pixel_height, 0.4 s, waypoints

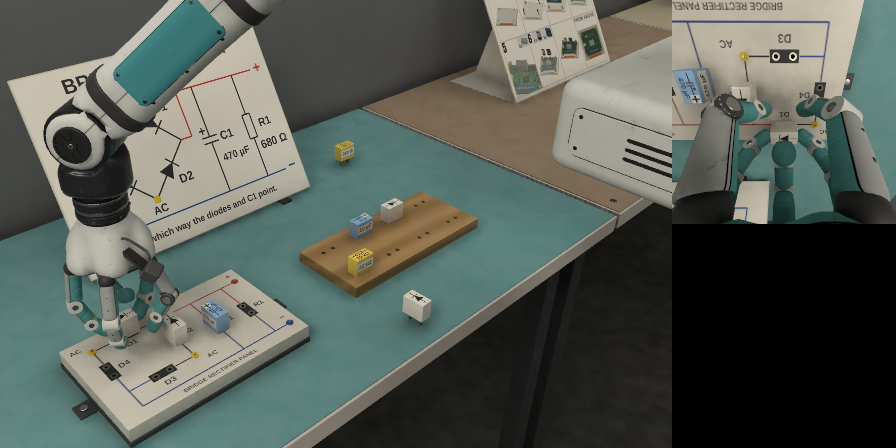R -258 573 693, 2 100 -3, -98 2 19, 38, tips 0 -37 146, 35 -11 147, 14 19 148, 12 -17 93, -22 -7 148. Camera 632, 0 53 85, 100 -1 0

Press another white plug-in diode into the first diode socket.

R124323049501501500485t500501500i501500500m497496497r500500500l505502497
